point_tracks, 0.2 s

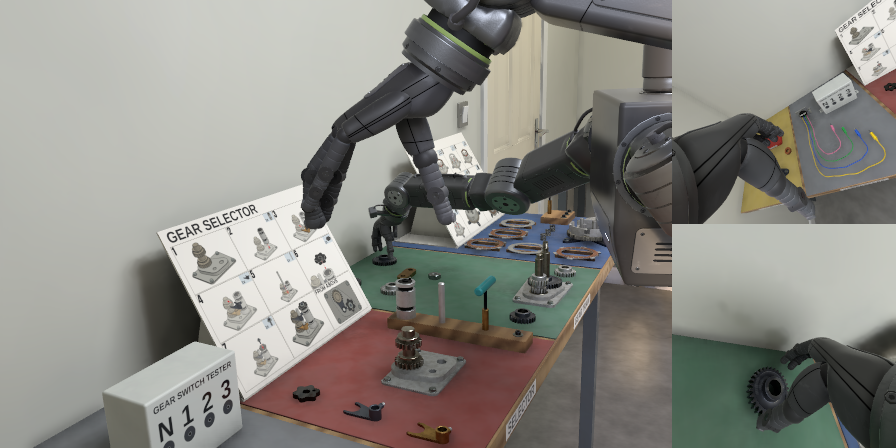R 124 70 1681, 5 97 24, -34 -21 92, 69, tips 13 -2 105, 20 80 105, 5 80 105, -8 34 55, -18 33 50. L 36 -9 514, 6 97 24, 97 1 -26, 81, tips 13 10 103, 18 -89 104, 3 -90 105, -11 -90 102, -24 -88 86. Base. Camera 514, -6 -97 -24
0: (381.4, 205.0, 1.651)
1: (390.2, 254.6, 1.640)
2: (376.3, 246.0, 1.722)
3: (0.013, -0.002, 0.105)
4: (0.020, 0.080, 0.105)
5: (0.005, 0.080, 0.105)
6: (-0.008, 0.034, 0.055)
7: (-0.018, 0.033, 0.050)
10: (374.0, 54.9, 0.485)
11: (444.9, 211.4, 0.501)
12: (319.8, 211.1, 0.527)
13: (0.013, 0.010, 0.103)
14: (0.018, -0.089, 0.104)
15: (0.003, -0.090, 0.105)
16: (-0.011, -0.090, 0.102)
17: (-0.024, -0.088, 0.086)
base: (0.000, 0.000, 0.000)

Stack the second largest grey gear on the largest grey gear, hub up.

0: (380.8, 211.3, 1.654)
1: (388.8, 260.2, 1.649)
2: (376.9, 252.6, 1.718)
3: (0.013, 0.005, 0.105)
4: (0.020, 0.075, 0.106)
5: (0.005, 0.075, 0.105)
6: (-0.008, 0.034, 0.054)
7: (-0.017, 0.033, 0.049)
10: (374.3, 54.9, 0.484)
11: (445.0, 211.5, 0.501)
12: (319.9, 211.0, 0.527)
